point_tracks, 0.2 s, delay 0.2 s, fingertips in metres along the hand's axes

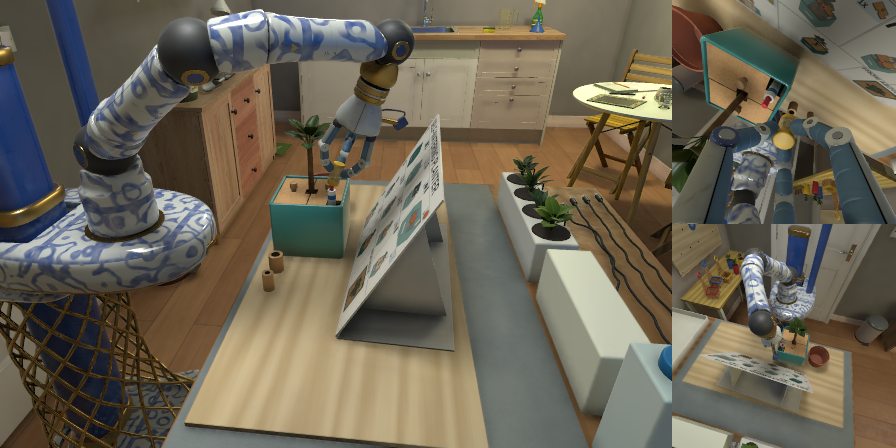R 6 -113 928, -35 76 54, -17 52 -84, 17, tips 0 -15 145, 15 8 146, -15 9 145. Base. Camera 583, -2 -88 -48
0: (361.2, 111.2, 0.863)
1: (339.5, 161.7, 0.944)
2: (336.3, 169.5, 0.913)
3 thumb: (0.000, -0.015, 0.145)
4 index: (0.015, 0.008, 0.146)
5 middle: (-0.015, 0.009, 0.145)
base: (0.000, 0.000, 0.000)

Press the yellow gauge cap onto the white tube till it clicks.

0: (358.3, 105.3, 0.900)
1: (335.3, 155.3, 0.974)
2: (335.4, 160.4, 0.955)
3 thumb: (0.000, 0.005, 0.133)
4 index: (-0.016, -0.009, 0.123)
5 middle: (0.014, -0.006, 0.125)
